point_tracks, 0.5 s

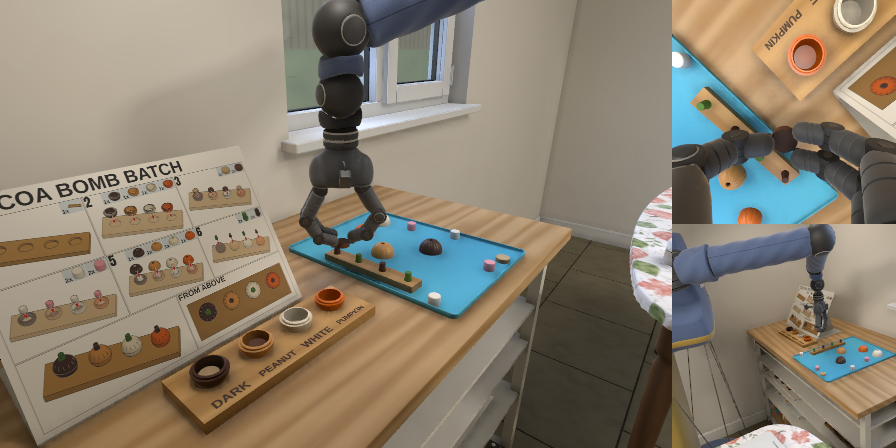R 11 32 781, 2 92 38, -100 2 -1, 17, tips 0 -21 158, 15 17 160, -15 18 160. Base. Camera 415, -1 -93 -37
0: (340.3, 178.0, 0.735)
1: (351.0, 240.0, 0.781)
2: (331.3, 240.4, 0.781)
3: (0.000, -0.021, 0.158)
4: (0.015, 0.017, 0.160)
5: (-0.015, 0.018, 0.160)
base: (0.000, 0.000, 0.000)

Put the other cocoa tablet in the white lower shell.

0: (319.1, 199.8, 0.634)
1: (332.2, 269.7, 0.679)
2: (311.0, 270.2, 0.679)
3: (0.000, -0.020, 0.159)
5: (-0.015, 0.017, 0.160)
